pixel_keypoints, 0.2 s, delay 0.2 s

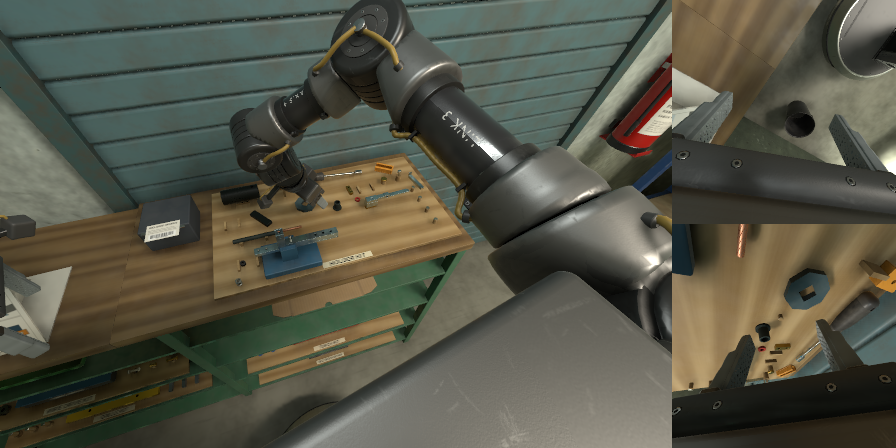R -63 -74 733, 25 22 94, -75 -57 33, 70. L -460 139 413, 1 64 76, 64 58 -50, 110. Base. Head -27 50. Camera 596, 0 -64 -76

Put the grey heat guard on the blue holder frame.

R441440522476464524448449517 L124576499200687499193590499 B500500500
